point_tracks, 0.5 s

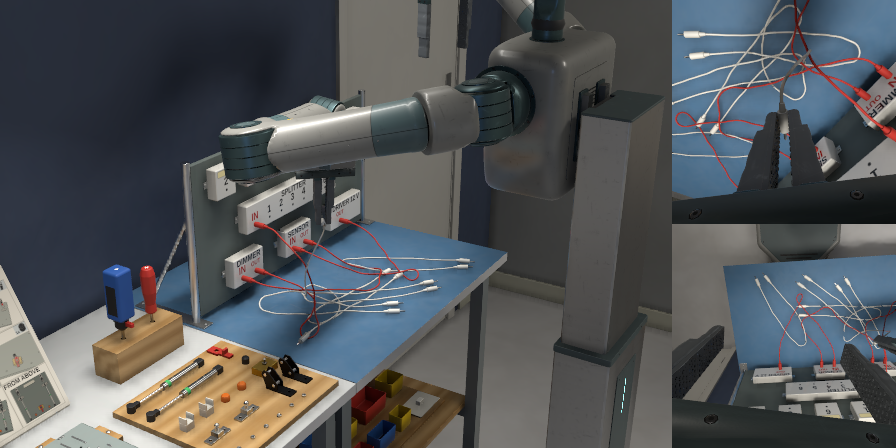R 243 -399 2110, 0 92 39, -71 27 -65, 128. L -29 -14 2101, -3 82 57, -99 7 -15, 11. Base. Camera 1909, -1 -92 -38
0: (445.4, -7.8, 2.063)
1: (463.0, 41.4, 2.158)
2: (421.6, 51.4, 2.062)
10: (323.1, 170.9, 2.033)
11: (315.3, 217.0, 2.099)
12: (328.8, 216.1, 2.103)
base: (0.000, 0.000, 0.000)

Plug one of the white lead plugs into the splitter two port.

0: (445.4, -7.8, 2.064)
1: (463.0, 41.5, 2.159)
2: (421.6, 51.3, 2.062)
10: (329.6, 154.1, 2.089)
11: (318.6, 201.8, 2.141)
12: (324.4, 199.4, 2.155)
